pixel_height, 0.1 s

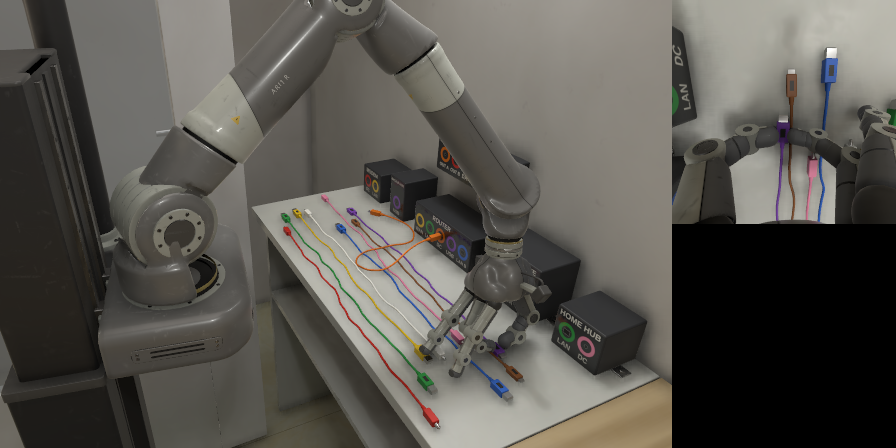R 282 637 733, 2 98 -20, -93 -6 -37, 9, tips 0 -18 158, 30 103 173, 0 14 160, -30 124 158. Camera 648, 0 47 88, 100 0 0

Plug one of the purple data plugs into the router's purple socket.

R496347010500500498491t500509495i500508495m500491495r500503497
